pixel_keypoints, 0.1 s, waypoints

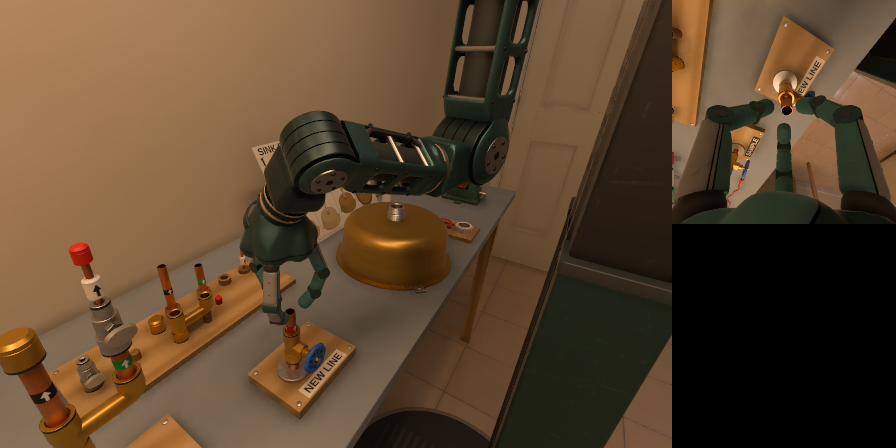R -71 114 482, 1 88 47, 78 29 -56, 30, tips 0 -22 152, 22 13 152, -20 11 152. Base. Camera 467, 1 -90 -44

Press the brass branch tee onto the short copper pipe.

R374488578376579578402604563t500491501i507504501m492505501 B500500500
